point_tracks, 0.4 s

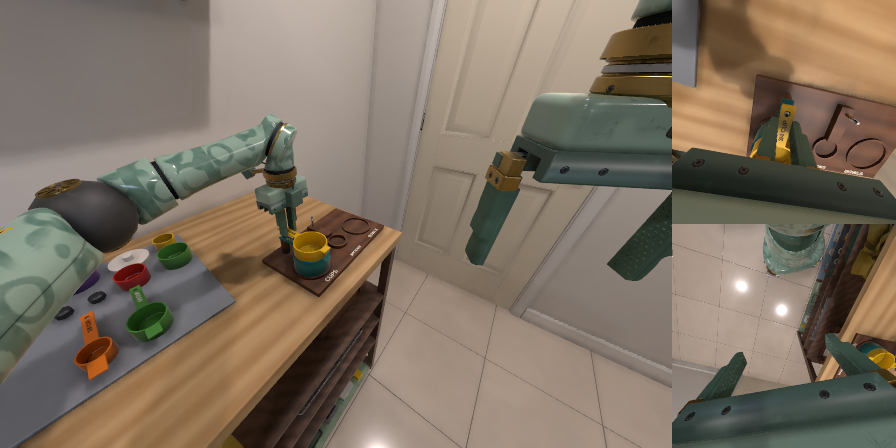R 188 27 195, 0 83 55, -99 -8 13, 110. L -117 11 548, 0 83 55, 58 -45 68, 17. Base. Camera 409, 0 -83 -55
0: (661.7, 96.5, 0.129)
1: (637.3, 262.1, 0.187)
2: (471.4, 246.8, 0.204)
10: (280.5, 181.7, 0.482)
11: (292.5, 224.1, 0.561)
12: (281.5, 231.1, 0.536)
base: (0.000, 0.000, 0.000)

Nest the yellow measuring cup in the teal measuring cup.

0: (662.1, 96.4, 0.129)
1: (637.4, 262.2, 0.187)
2: (471.4, 246.9, 0.203)
10: (281.1, 185.5, 0.487)
11: (290.5, 228.7, 0.560)
12: (284.6, 232.5, 0.546)
